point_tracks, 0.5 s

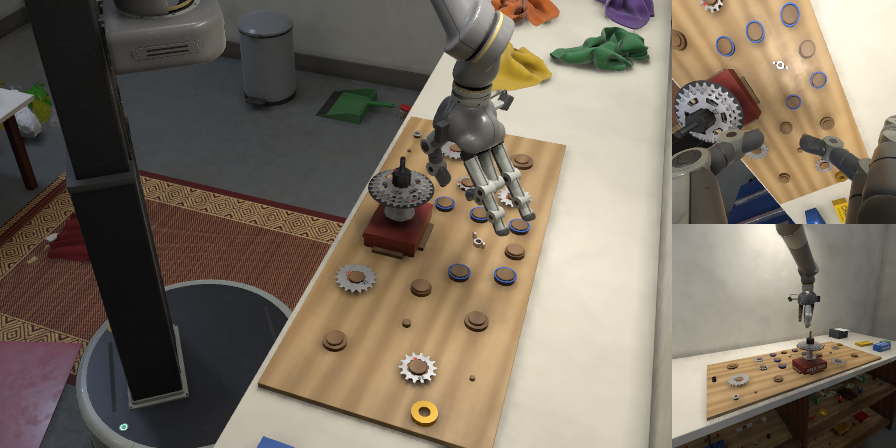R 208 -58 1216, 1 77 64, 60 50 -62, 42, tips 0 -36 163, 30 123 158, 0 29 160, -30 123 158. Base. Camera 924, -1 -77 -64
0: (465.6, 128.1, 1.140)
1: (445.0, 180.3, 1.235)
2: (470.9, 197.6, 1.197)
3: (0.000, -0.036, 0.163)
4: (0.030, 0.123, 0.158)
5: (0.000, 0.029, 0.160)
6: (-0.030, 0.123, 0.158)
base: (0.000, 0.000, 0.000)

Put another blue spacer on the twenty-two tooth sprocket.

0: (470.2, 162.7, 1.165)
1: (449.9, 211.5, 1.260)
2: (475.3, 229.1, 1.222)
3: (0.000, -0.035, 0.159)
4: (0.030, 0.125, 0.157)
5: (0.000, 0.029, 0.159)
6: (-0.030, 0.125, 0.157)
